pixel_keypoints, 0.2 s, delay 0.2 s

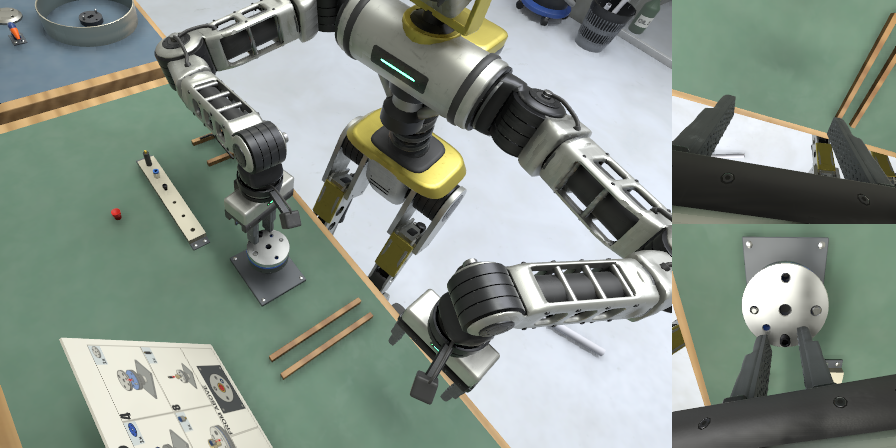R -135 12 776, -14 57 81, -63 58 -52, 26. L 121 195 605, -14 57 81, -67 -66 35, 90. Base. Camera 756, 14 -57 -81

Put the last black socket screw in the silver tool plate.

R420427476426480481416510476 B500500500
